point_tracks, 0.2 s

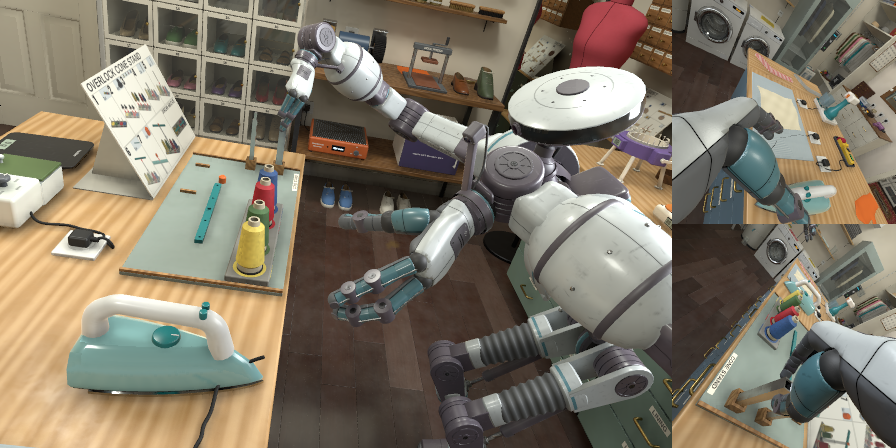R -143 -283 1357, -47 78 42, -4 46 -89, 13, tips 22 35 153, 23 81 155, 8 54 93. L 15 46 634, -96 16 25, 7 -69 72, 119, tips 21 14 152, 30 -130 154, 6 -130 154. Base. Camera 1523, 18 -84 -51
0: (302.6, 82.9, 1.306)
1: (284.5, 120.0, 1.371)
2: (283.0, 123.2, 1.342)
3: (0.022, 0.035, 0.153)
4: (0.023, 0.081, 0.155)
5: (0.008, 0.054, 0.093)
10: (439.2, 244.4, 0.604)
11: (349.1, 221.4, 0.684)
12: (343.2, 300.9, 0.584)
13: (0.021, 0.014, 0.152)
14: (0.030, -0.130, 0.154)
15: (0.006, -0.130, 0.154)
base: (0.000, 0.000, 0.000)

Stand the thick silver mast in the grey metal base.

0: (302.4, 84.0, 1.308)
1: (284.3, 121.3, 1.370)
2: (283.1, 123.9, 1.347)
3: (0.022, 0.039, 0.153)
4: (0.024, 0.076, 0.155)
5: (0.009, 0.054, 0.092)
10: (439.1, 244.6, 0.604)
11: (348.9, 221.6, 0.684)
12: (343.0, 301.2, 0.584)
